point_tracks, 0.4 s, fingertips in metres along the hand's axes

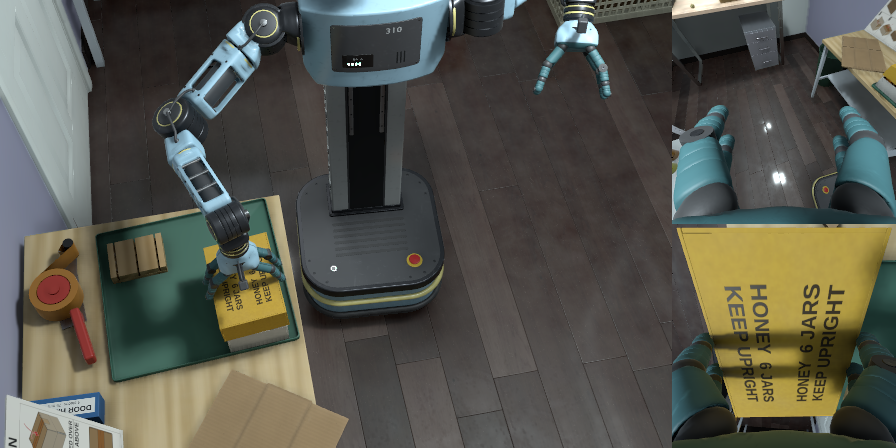R -193 118 1889, 6 55 84, -97 25 -9, 112, tips 19 -76 124, 19 78 123, -19 78 124, -19 -77 124. L 473 -270 1791, -9 100 3, -99 -9 14, 112, tips 19 66 131, 19 -66 131, -19 -66 131, -19 66 131. Base. Camera 2547, -3 -55 -84
0: (234.7, 249.4, 1.788)
1: (273.8, 271.2, 1.894)
2: (213.1, 286.8, 1.883)
3 thumb: (0.019, -0.076, 0.124)
4 index: (0.019, 0.078, 0.123)
5 middle: (-0.019, 0.078, 0.124)
6 ring: (-0.019, -0.077, 0.124)
10: (576.4, 28.4, 1.787)
11: (537.2, 86.1, 1.801)
12: (604.4, 90.7, 1.782)
13 thumb: (0.019, 0.066, 0.131)
14 index: (0.019, -0.066, 0.131)
15 middle: (-0.019, -0.066, 0.131)
16 ring: (-0.019, 0.066, 0.131)
base: (0.000, 0.000, 0.000)

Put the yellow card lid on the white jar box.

0: (235.3, 252.6, 1.797)
1: (274.9, 273.5, 1.903)
2: (214.7, 289.4, 1.893)
3 thumb: (0.019, -0.068, 0.129)
4 index: (0.019, 0.069, 0.128)
5 middle: (-0.019, 0.064, 0.130)
6 ring: (-0.019, -0.067, 0.129)
10: (576.4, 28.4, 1.787)
11: (537.2, 86.2, 1.801)
12: (604.4, 90.7, 1.782)
